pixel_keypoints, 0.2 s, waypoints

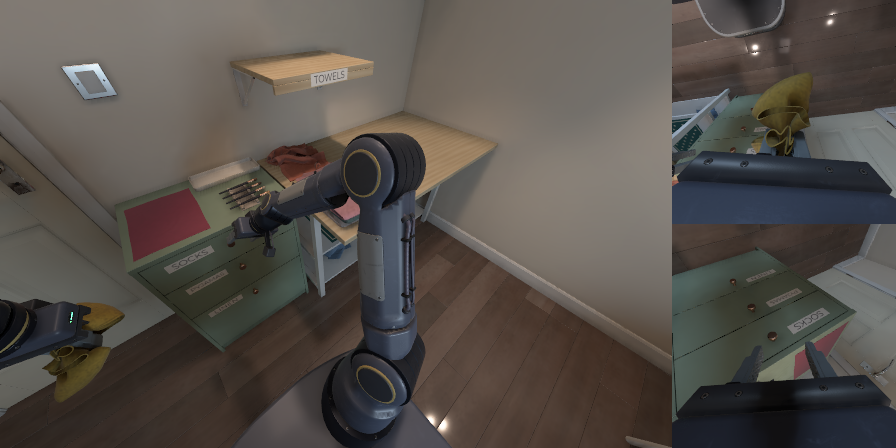R -289 45 687, -68 38 63, -67 4 -74, 60. L -429 206 383, -9 55 83, -91 30 -30, 14. Base. Head -40 45. Camera 723, 0 -71 -71

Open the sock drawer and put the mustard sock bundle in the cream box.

R420501581415519569390522575 L171662500240684502260672497
